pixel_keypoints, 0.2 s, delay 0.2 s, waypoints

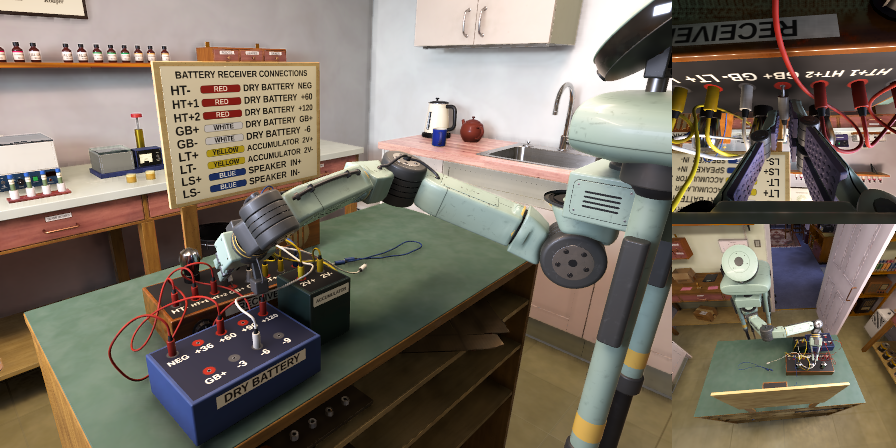R -209 82 848, -45 36 81, -82 19 -54, 10. Base. Camera 482, 1 -94 -35

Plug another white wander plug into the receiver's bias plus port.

R410529494399560491387565494 B500500500
